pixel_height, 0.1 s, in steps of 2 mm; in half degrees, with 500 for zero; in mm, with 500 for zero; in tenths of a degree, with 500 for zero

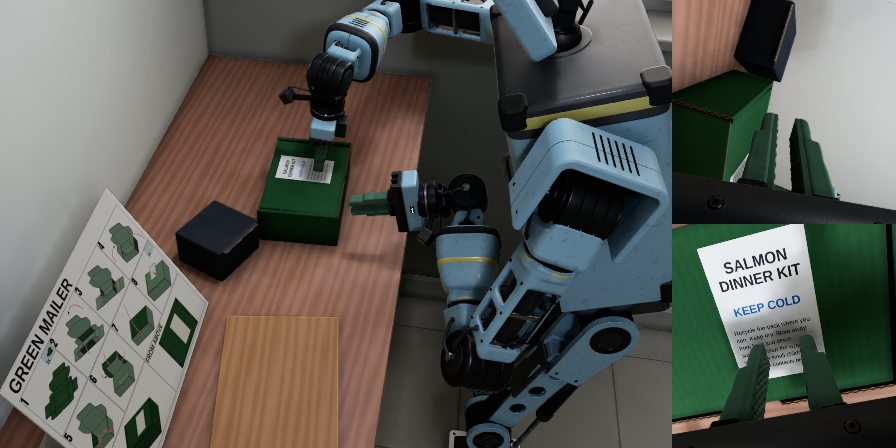R -18 1045 1357, -10 100 0, 12 2 99, 26. L 55 1008 1173, -97 21 12, -21 -98 3, 12. Base. Camera 1982, 1 67 74, 100 -2 0

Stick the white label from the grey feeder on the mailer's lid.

R321164463500500500500 L356205487500500500500 B500500500
